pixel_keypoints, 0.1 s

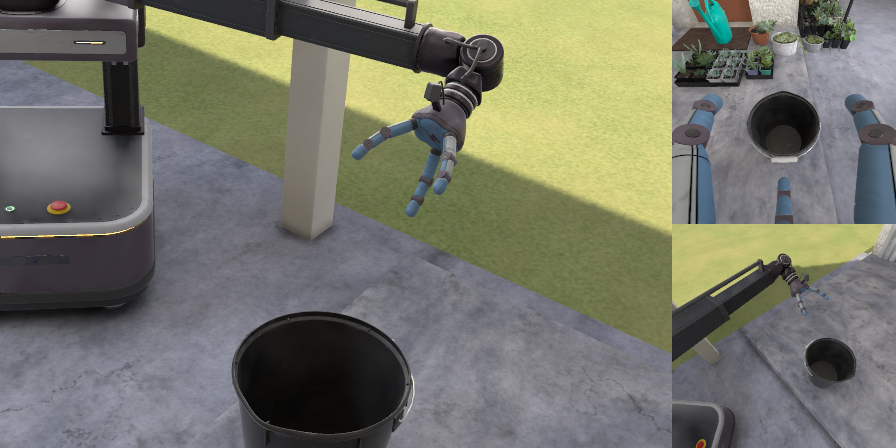R 104 -63 1360, -53 79 -29, -58 -10 81, 142, tips 0 -82 147, 71 41 147, -71 41 147. Camera 1312, 9 -83 -55

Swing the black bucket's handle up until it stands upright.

R602372511598467512532455511
